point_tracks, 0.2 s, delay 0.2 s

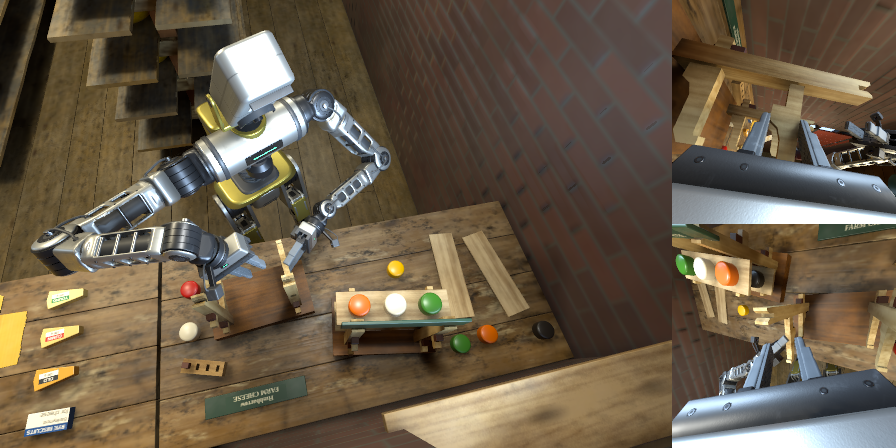R -193 105 768, 41 35 84, -81 56 17, 31. L -138 117 961, -49 78 -40, 4 -44 -90, 39. Base. Camera 1119, 4 -43 -90
0: (216.2, 253.7, 0.667)
1: (261.4, 261.7, 0.763)
2: (244.6, 273.3, 0.772)
10: (309.2, 230.8, 1.009)
11: (287.1, 259.5, 0.934)
12: (288.8, 266.1, 0.987)
base: (0.000, 0.000, 0.000)

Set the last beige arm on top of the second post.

0: (216.3, 254.4, 0.667)
1: (261.4, 262.4, 0.763)
2: (244.6, 273.9, 0.772)
10: (310.3, 234.9, 1.004)
11: (288.6, 265.0, 0.935)
12: (290.0, 270.1, 0.979)
